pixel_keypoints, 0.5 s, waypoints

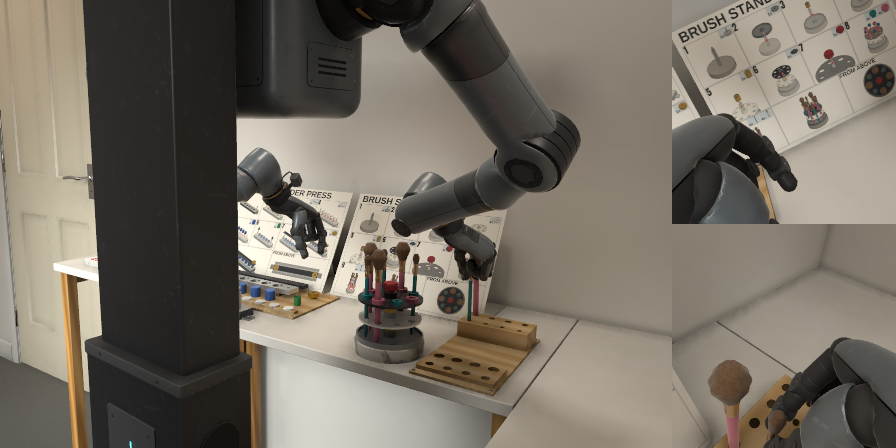R 288 108 1197, 2 81 58, 95 16 -25, 0, tips 17 35 124, 24 56 125, 6 44 74, -13 40 67. L -56 59 1275, 19 98 1, -54 11 -84, 20, tips 17 -21 123, 26 -71 124, 6 -44 75, -13 -40 67. Base. Camera 1250, 1 -99 -17

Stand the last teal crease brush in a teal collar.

R641492499628560500640564498t501510497i499491496m500500495r500500495 L464460500470539502478536497t500501500i500501500m500500499r500500500 B500500500
